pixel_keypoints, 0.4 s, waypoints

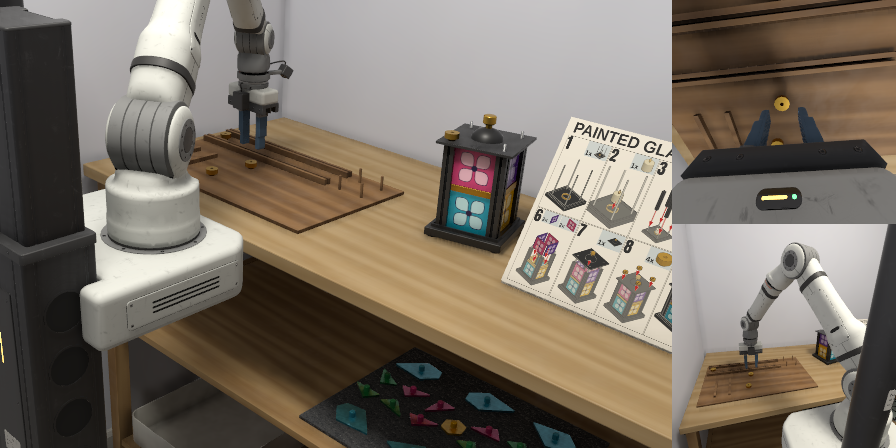R -182 -182 1813, -6 92 39, 73 30 -61, 39. Base. Camera 626, 6 -92 -39

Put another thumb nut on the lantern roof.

R416328513406402512424411513 B500500500
